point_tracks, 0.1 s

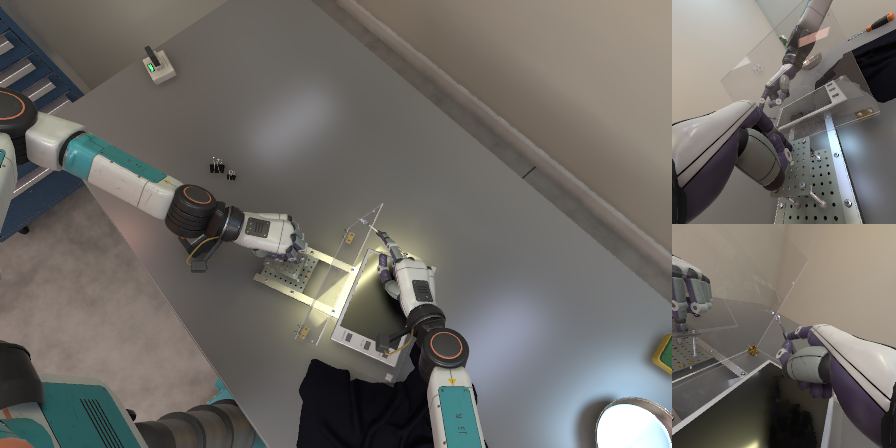R 94 95 853, -37 -5 93, 12 -99 0, 0, tips 33 78 94, 27 119 111, 5 29 74, -8 26 68, -19 29 65. L -81 69 858, 40 44 80, -91 7 41, 0, tips 22 -44 80, 18 -49 119, 6 -36 87, -9 -31 78, -20 -32 71. Camera 886, -8 -36 -93
0: (416.5, 281.9, 0.742)
1: (382.5, 276.5, 0.854)
2: (383.6, 266.4, 0.853)
3: (0.033, 0.078, 0.094)
4: (0.027, 0.119, 0.111)
5: (0.005, 0.029, 0.074)
6: (-0.008, 0.026, 0.068)
7: (-0.019, 0.029, 0.065)
10: (261.3, 232.4, 0.762)
11: (289.4, 258.4, 0.862)
12: (298.2, 258.1, 0.854)
13: (0.022, -0.044, 0.080)
14: (0.018, -0.049, 0.119)
15: (0.006, -0.036, 0.087)
16: (-0.009, -0.031, 0.078)
17: (-0.020, -0.032, 0.071)

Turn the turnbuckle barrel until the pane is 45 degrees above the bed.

0: (422.1, 282.8, 0.734)
1: (386.8, 277.9, 0.845)
2: (387.8, 267.7, 0.845)
4: (0.030, 0.108, 0.117)
6: (-0.009, 0.026, 0.069)
7: (-0.019, 0.029, 0.064)
10: (262.7, 234.3, 0.770)
11: (289.7, 259.8, 0.871)
12: (298.5, 259.5, 0.863)
13: (0.021, -0.045, 0.080)
14: (0.017, -0.052, 0.120)
15: (0.007, -0.037, 0.087)
17: (-0.019, -0.032, 0.072)
